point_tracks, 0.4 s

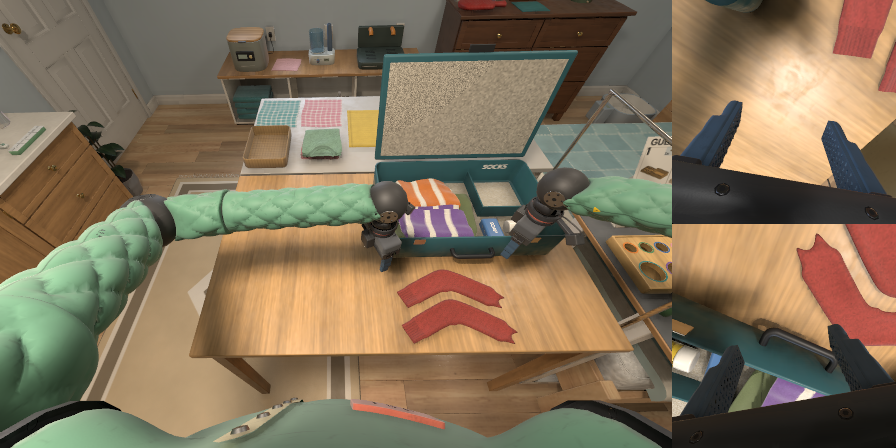R 474 55 770, 2 61 79, -78 51 -37, 76. L 108 82 776, 1 61 79, 39 72 -57, 72. Base. Head 0 52. Camera 1621, -2 -61 -79
0: (538.7, 215.0, 0.676)
1: (524.3, 234.3, 0.788)
2: (504.5, 253.7, 0.753)
10: (380.7, 226.7, 0.681)
11: (384.0, 268.0, 0.750)
12: (367.8, 240.8, 0.802)
base: (0.000, 0.000, 0.000)
head: (-0.001, 0.908)

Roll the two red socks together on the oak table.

0: (533.6, 232.0, 0.671)
1: (516.6, 247.2, 0.787)
2: (503.1, 271.5, 0.743)
10: (399.3, 241.8, 0.694)
11: (401.0, 281.0, 0.763)
12: (383.7, 253.6, 0.815)
